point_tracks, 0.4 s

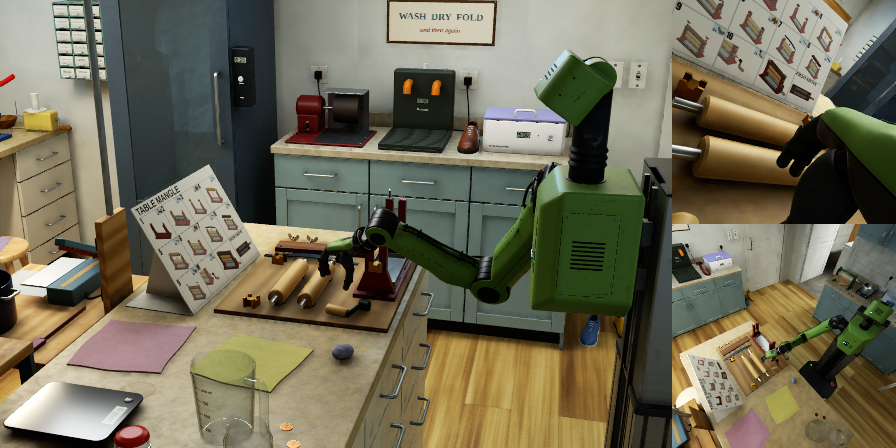R 0 135 2029, -13 87 48, -68 -43 59, 58, tips 15 10 124, 24 84 125, 6 83 125, -10 40 66. Base. Camera 889, -1 -94 -34
0: (341.3, 236.0, 1.971)
1: (345.6, 284.7, 2.005)
2: (324.2, 269.9, 2.052)
3: (0.015, 0.010, 0.124)
4: (0.024, 0.084, 0.125)
5: (0.006, 0.083, 0.125)
6: (-0.010, 0.040, 0.066)
base: (0.000, 0.000, 0.000)

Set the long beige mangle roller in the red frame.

0: (324.1, 235.5, 1.982)
1: (336.9, 279.1, 2.035)
2: (311.1, 268.0, 2.070)
3: (0.015, 0.010, 0.125)
4: (0.024, 0.083, 0.125)
5: (0.006, 0.084, 0.125)
